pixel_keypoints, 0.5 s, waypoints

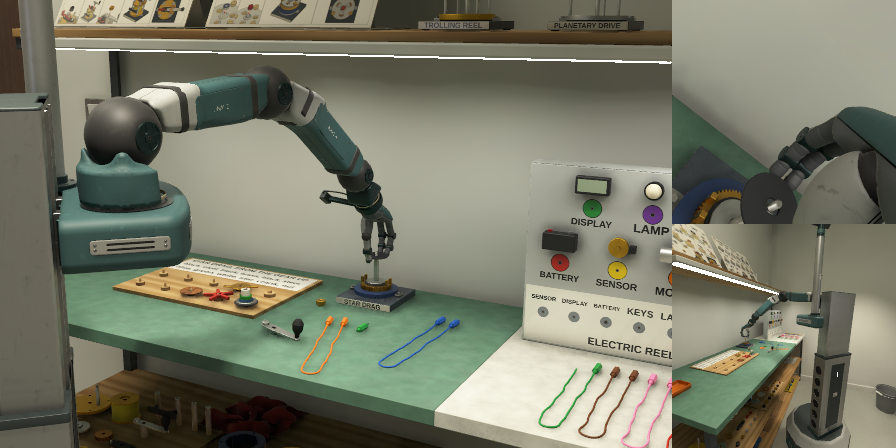R 96 68 1988, 1 97 25, 57 -21 79, 48, tips 15 12 124, 24 75 125, 6 75 125. Base. Camera 1462, 0 -97 -23

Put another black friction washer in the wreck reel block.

R540474501533552504545544498t500507499i500497499m500496499 B500500500
